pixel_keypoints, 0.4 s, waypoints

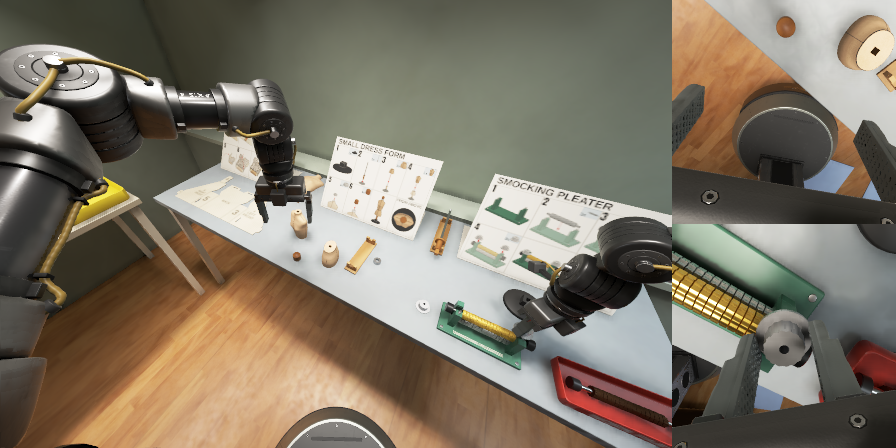R 454 249 534, 0 73 69, 97 -18 19, 36. L -132 -16 613, 0 72 69, 100 1 -1, 110. Base. Camera 1402, 0 -72 -69

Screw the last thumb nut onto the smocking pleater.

R723618498690671475686638523 L443434499 B500500500
